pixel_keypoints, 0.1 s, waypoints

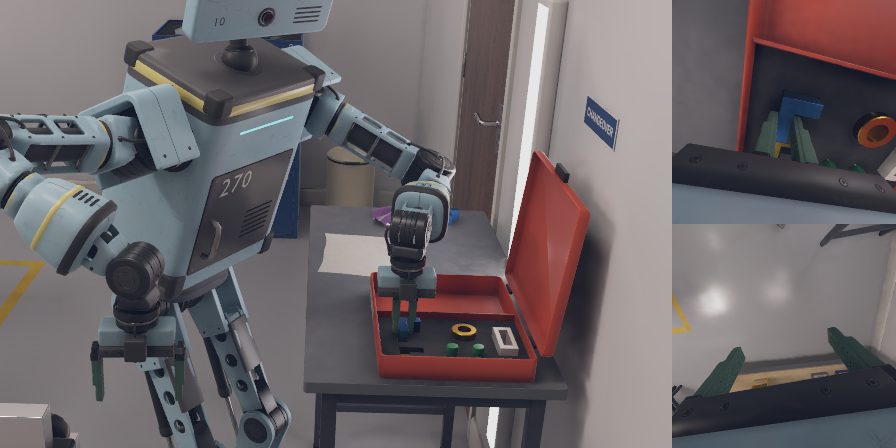R -308 262 1415, -5 93 36, 99 1 11, 110. L 134 203 1800, -4 93 36, 100 3 3, 17. Base. Camera 887, 4 -93 -36

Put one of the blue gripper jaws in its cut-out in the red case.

R302646500262748500346746500 L570576502570658502560657502 B500500500
